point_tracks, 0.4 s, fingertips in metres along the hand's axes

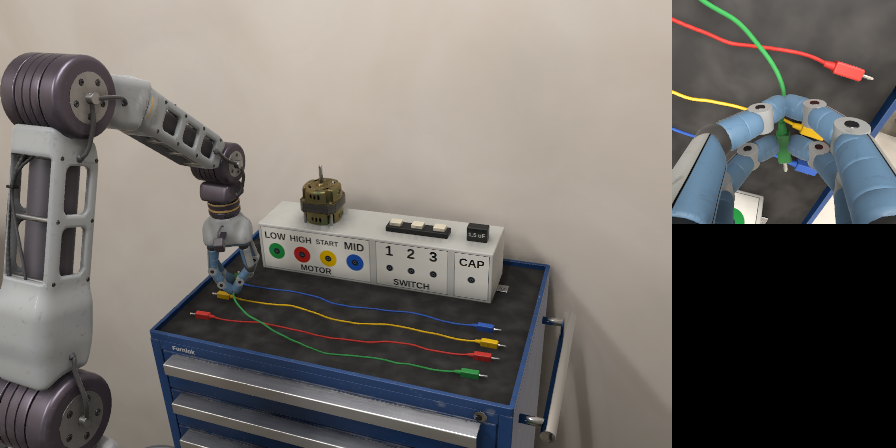R -199 113 1331, 6 90 44, -100 5 3, 0, tips 19 -3 147, 18 5 148, -18 9 146, -18 -11 146. Camera 737, -6 -89 -44
0: (226.1, 225.8, 1.279)
1: (238.9, 280.1, 1.331)
2: (228.8, 280.6, 1.331)
3 thumb: (0.019, -0.003, 0.147)
4 index: (0.018, 0.005, 0.148)
5 middle: (-0.018, 0.009, 0.146)
6 ring: (-0.018, -0.011, 0.146)

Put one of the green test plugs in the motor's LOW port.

0: (248.2, 213.5, 1.328)
1: (259.3, 267.3, 1.376)
2: (250.7, 265.8, 1.384)
3 thumb: (0.018, 0.033, 0.118)
4 index: (0.018, -0.046, 0.099)
5 middle: (-0.018, -0.038, 0.105)
6 ring: (-0.018, 0.037, 0.106)
